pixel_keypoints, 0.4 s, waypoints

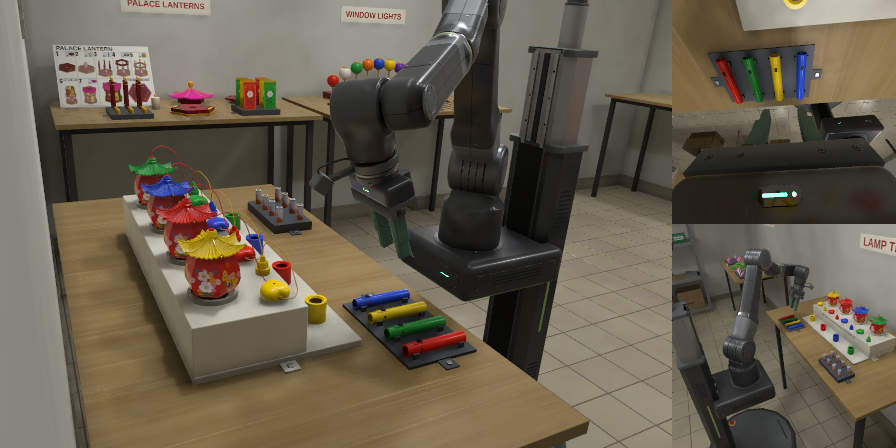R 90 31 892, 24 84 48, -47 -33 82, 38. Base. Camera 460, 5 -94 -34

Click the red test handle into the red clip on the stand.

R555559401603656414579627419 B500500500
